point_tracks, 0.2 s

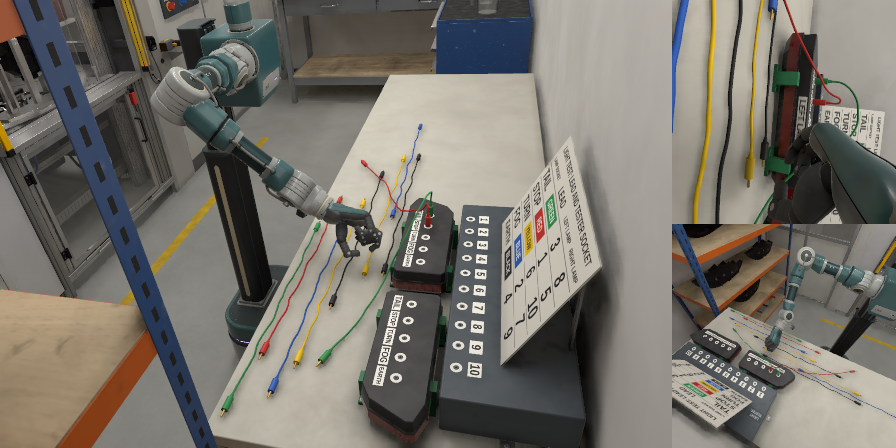R 70 72 1208, 35 91 -21, 92 -29 27, 12, tips 17 28 107, 17 66 108, 7 43 74, -10 40 66, -21 39 60. Base. Camera 788, -10 -83 -55
0: (347.0, 207.1, 1.234)
1: (359.3, 256.4, 1.204)
2: (371.7, 252.2, 1.213)
3: (0.017, 0.028, 0.107)
4: (0.017, 0.066, 0.108)
5: (0.007, 0.043, 0.074)
6: (-0.010, 0.040, 0.066)
7: (-0.021, 0.039, 0.060)
base: (0.000, 0.000, 0.000)

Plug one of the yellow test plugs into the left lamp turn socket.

0: (349.9, 215.6, 1.250)
1: (360.0, 264.9, 1.219)
2: (372.5, 261.1, 1.226)
4: (0.017, 0.065, 0.108)
5: (0.006, 0.044, 0.074)
6: (-0.010, 0.040, 0.067)
7: (-0.021, 0.040, 0.059)
